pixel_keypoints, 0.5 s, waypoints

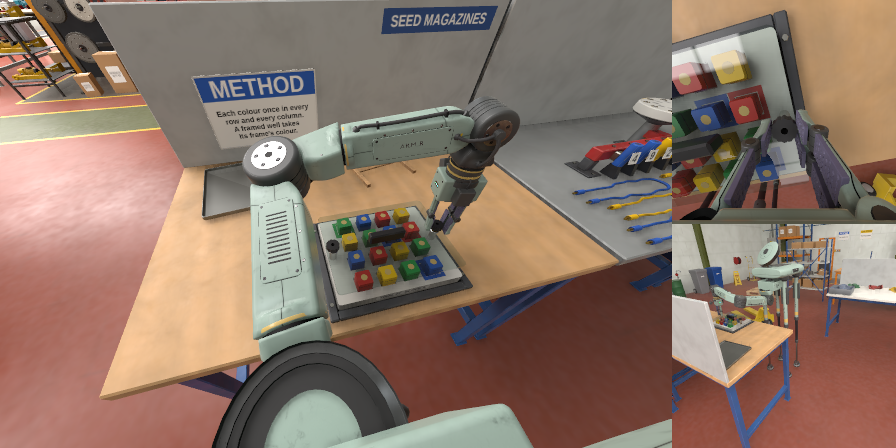R 253 -2 557, 0 68 74, 100 0 0, 30. Base. Camera 497, 0 -68 -74

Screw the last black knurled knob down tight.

R619440502594490522605505481 B500500500
